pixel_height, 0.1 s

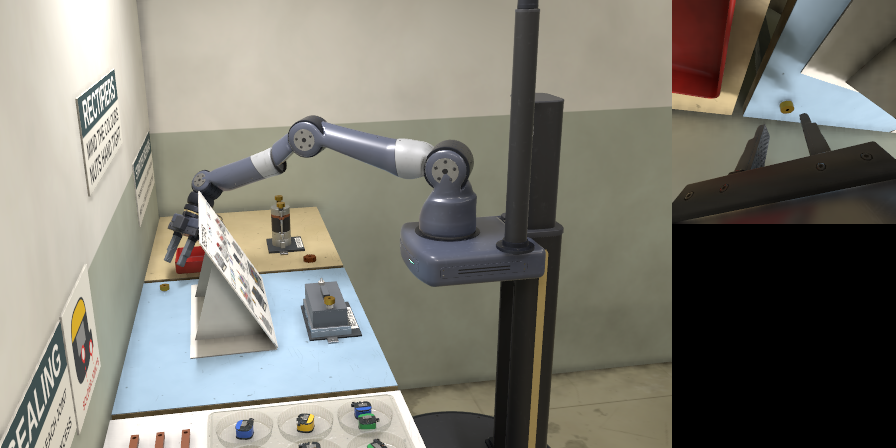R -452 699 1865, -38 80 -47, 78 0 -62, 43. Base. Camera 771, -1 31 95, 100 2 0

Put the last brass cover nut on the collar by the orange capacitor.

R166267059497502503500 B500500500
